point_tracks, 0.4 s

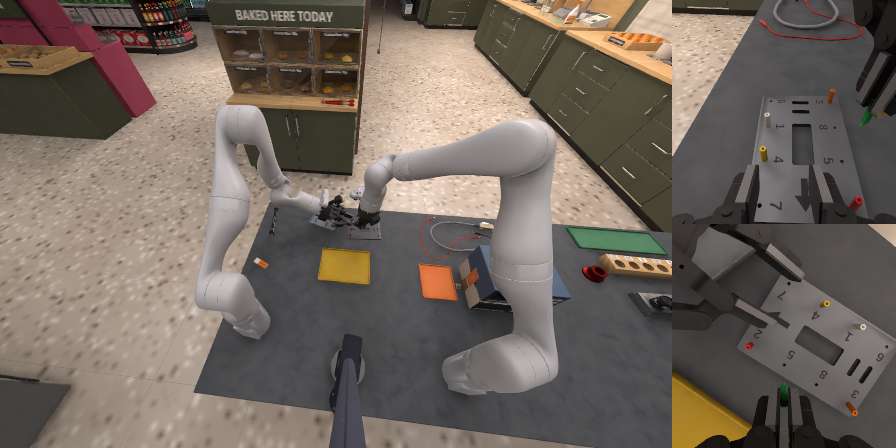R 109 2 912, -8 49 87, 86 -41 31, 5. L 51 -23 987, 85 33 41, 0 78 -62, 34. Camera 820, 0 -62 -78
0: (367.9, 207.1, 0.808)
1: (359.3, 224.7, 0.908)
2: (364.4, 222.2, 0.916)
10: (322.8, 208.2, 0.938)
11: (346.8, 222.6, 0.971)
12: (346.4, 213.2, 1.004)

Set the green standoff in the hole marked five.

0: (362.8, 208.8, 0.852)
1: (357.4, 228.4, 0.944)
2: (362.7, 227.0, 0.949)
